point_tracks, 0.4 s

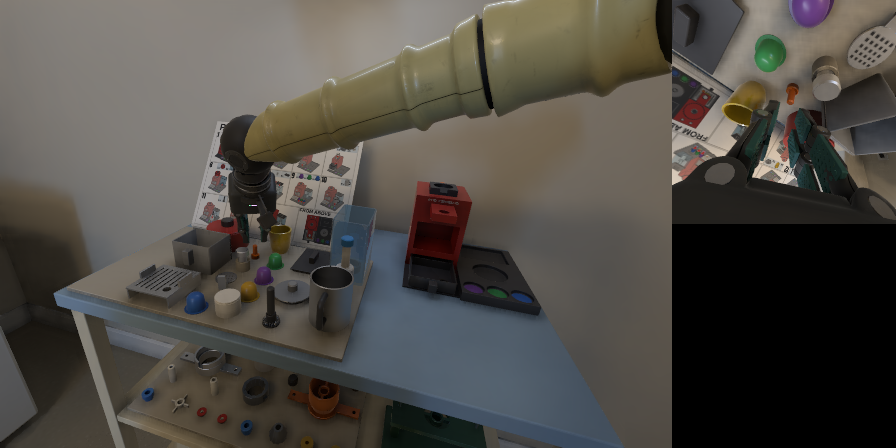R -174 10 644, -19 56 80, -96 5 -26, 24. Camera 341, 7 -92 -38
0: (251.9, 191.2, 0.547)
1: (264.1, 227.0, 0.649)
2: (242.9, 228.1, 0.638)

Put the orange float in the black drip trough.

0: (251.9, 201.0, 0.556)
1: (263.8, 234.8, 0.658)
2: (243.0, 236.0, 0.647)
